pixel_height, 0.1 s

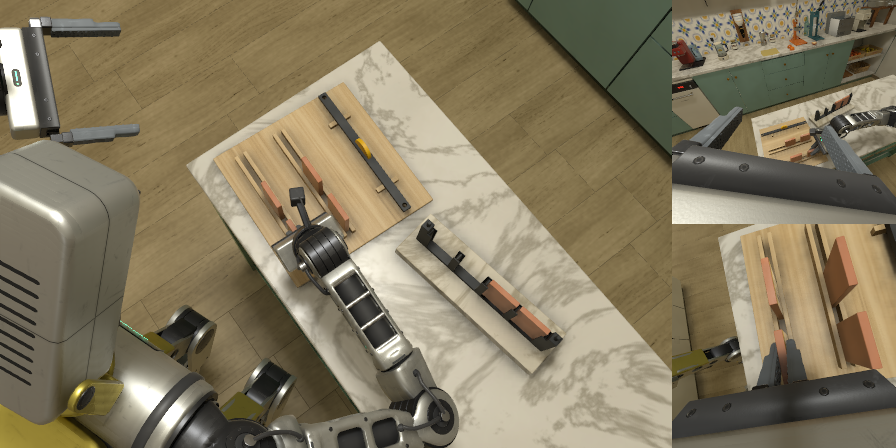R -80 1053 321, -27 87 41, 83 0 56, 9. L -259 613 376, 87 40 30, 19 29 -94, 110. Base. Camera 1117, -1 95 31, 100 1 0

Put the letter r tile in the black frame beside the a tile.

R295231075500500500491 B500500500
